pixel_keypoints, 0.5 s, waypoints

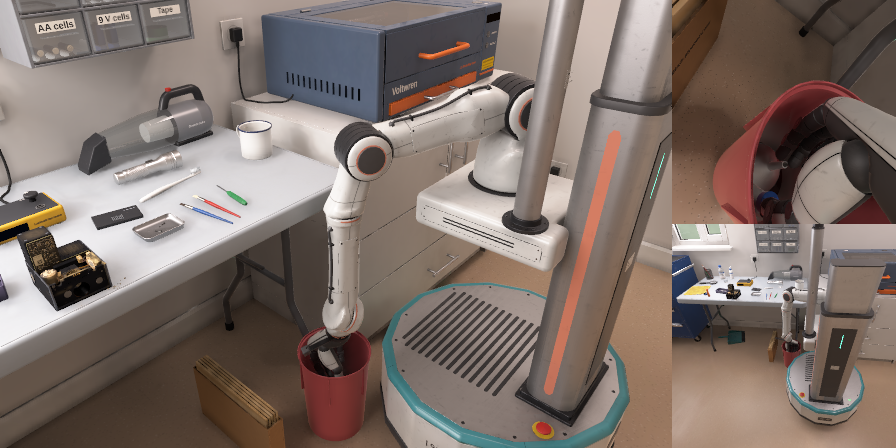R -10 432 1455, 23 91 33, -50 -18 84, 56, tips 22 28 176, 30 105 178, 6 105 178, -18 105 173, -39 109 155. Camera 1279, -2 -86 -50

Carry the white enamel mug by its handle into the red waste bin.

R483632462502698460487680466t500497500i500503500m500503499r500503500l500502500
